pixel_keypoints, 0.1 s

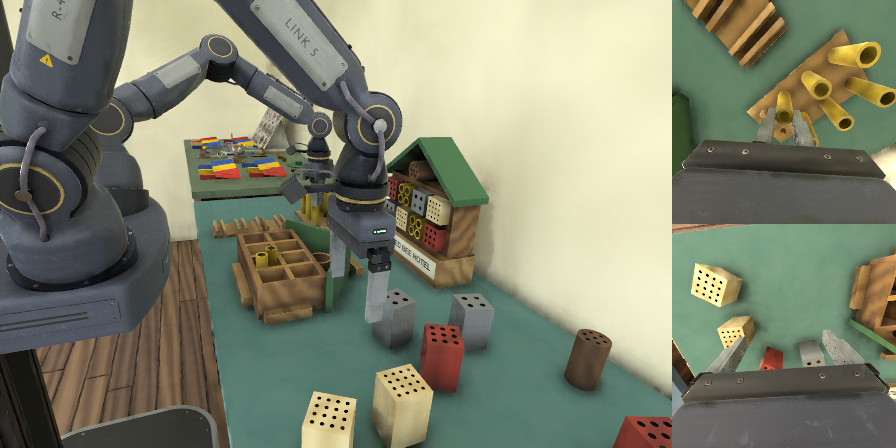R 24 88 520, -5 93 35, -37 -35 86, 110. L -55 -70 1139, -4 93 35, 39 -31 87, 23. Base. Camera 1201, 4 -94 -35

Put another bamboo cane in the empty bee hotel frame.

L482401498483458494479463501 B500500500
